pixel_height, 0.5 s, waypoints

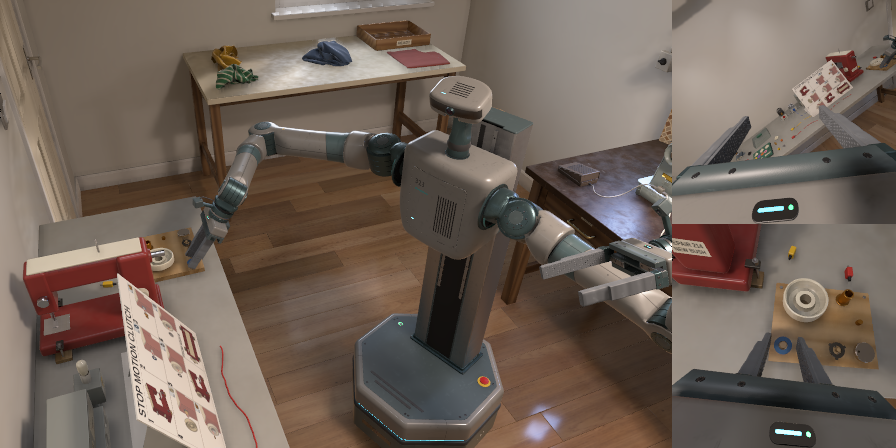R -411 1110 1320, -53 83 -19, -33 0 94, 47. L 412 636 713, -96 22 -18, -8 40 91, 128. Base. Camera 1149, 2 59 81, 100 -3 0

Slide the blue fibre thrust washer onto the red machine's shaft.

R191258039500500500475 L565282513500500500500 B500500500
